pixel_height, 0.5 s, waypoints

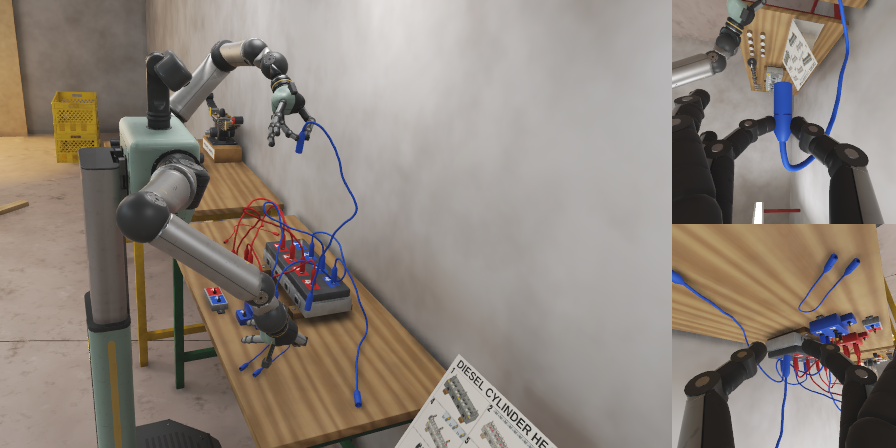R -54 846 1239, 13 73 67, -98 -1 20, 34, tips 0 -26 144, 23 102 129, 0 25 146, -23 103 129. L -61 357 1460, 39 64 -66, 86 0 51, 11, tips 0 14 145, 23 -77 145, 0 -15 145, -23 -78 145. Base. Camera 1026, 3 38 92, 100 -9 0

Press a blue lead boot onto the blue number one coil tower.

R285340180500500500501i500500500m500500501r500501500 L306163593501503500489t500470482i500501500m500542471r500501500 B500500500
